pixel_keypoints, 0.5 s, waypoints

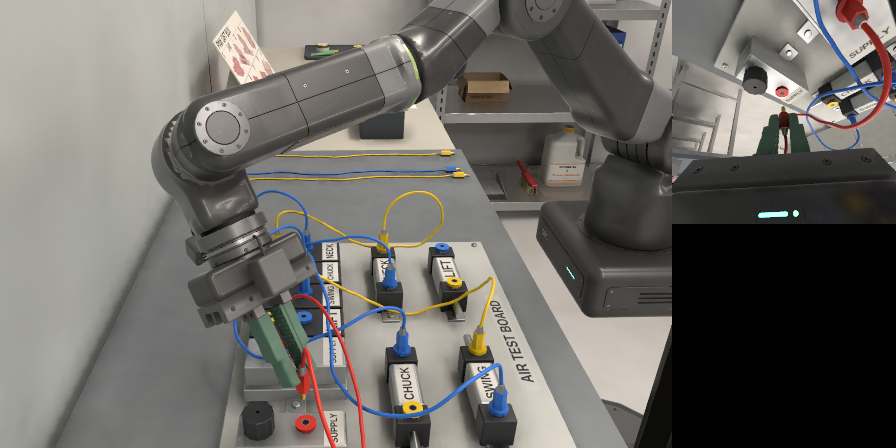R -39 139 598, 41 91 5, 68 -35 64, 12. Base. Camera 524, 0 -88 -47

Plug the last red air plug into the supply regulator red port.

R409571511452746516468730503 B500500500
